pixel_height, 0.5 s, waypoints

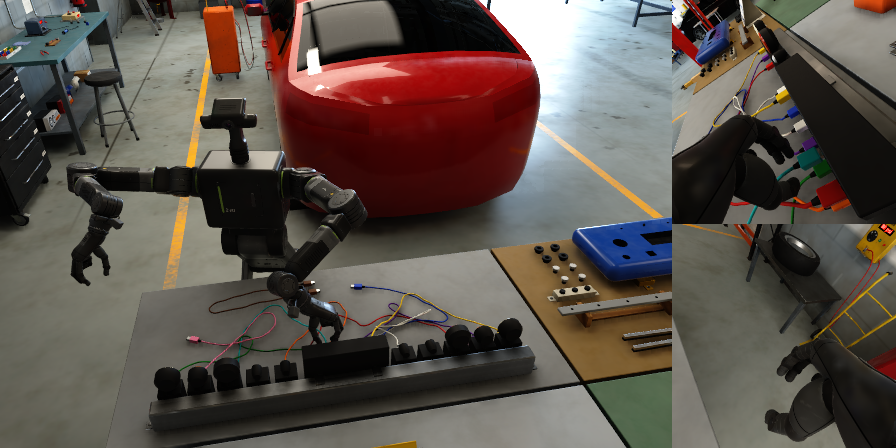R -766 972 1229, 8 99 -11, -71 -1 -70, 44, tips 15 17 124, 23 76 125, 7 76 126, -10 41 66, -21 39 60. L -65 1094 1063, 3 99 -14, -99 1 -17, 24, tips 15 -27 124, 24 -66 125, 7 -66 125, -10 -41 65, -22 -39 59. Base. Camera 1191, -2 55 84, 100 3 0

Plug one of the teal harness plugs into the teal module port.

R095276219500500500501t500500500i501500500m500499499r500500500l500501500 L325338096500501501494t500496500i500504500m500504500r500500500l500500500 B500500500
